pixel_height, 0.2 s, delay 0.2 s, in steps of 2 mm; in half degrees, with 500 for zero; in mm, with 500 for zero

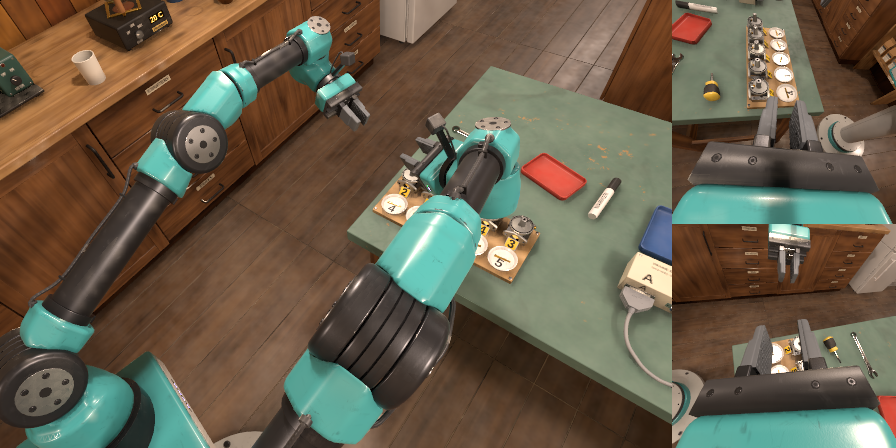R 103 612 611, -52 33 79, 72 -33 61, 34. L -6 666 787, 60 39 -70, -76 -1 -65, 18. Camera 1692, -7 80 59, 100 9 0

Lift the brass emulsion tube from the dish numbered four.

R403171496455475479500 L358119513
